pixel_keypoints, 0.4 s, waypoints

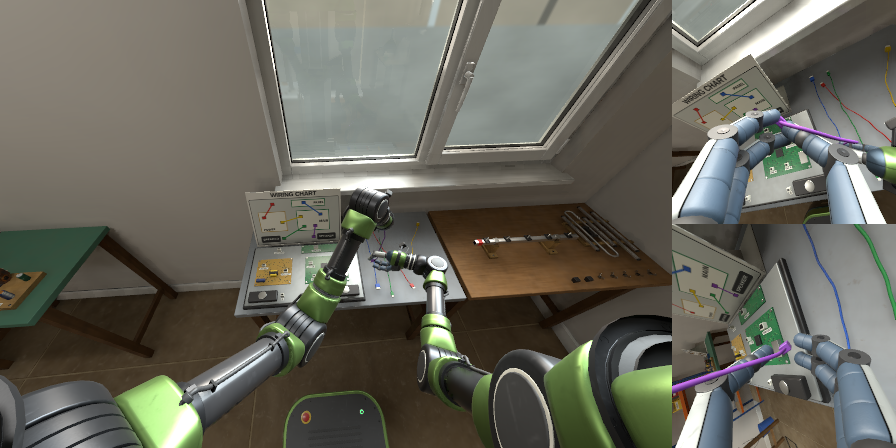R 158 154 930, -65 17 74, 66 62 43, 22, tips 0 -20 145, 12 19 146, -12 18 147. L 105 -26 773, -16 -5 99, 86 48 16, 0, tips 0 6 143, 12 -12 147, -12 3 142. Base. Camera 1668, 0 -67 -74

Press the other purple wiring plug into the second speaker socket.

R562553499535552501540557495t500506498i500495499m500495498 L541488500t500475484i500526487m500512493 B500500500
